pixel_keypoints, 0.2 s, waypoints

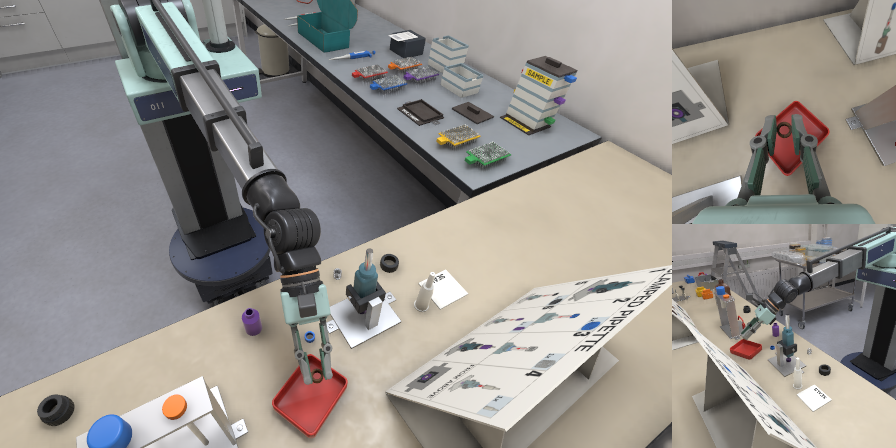R -31 234 589, 18 98 -3, -97 17 -19, 19. Base. Camera 681, 3 -69 -72

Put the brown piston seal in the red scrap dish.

R465627523482732519471737526 B500500500
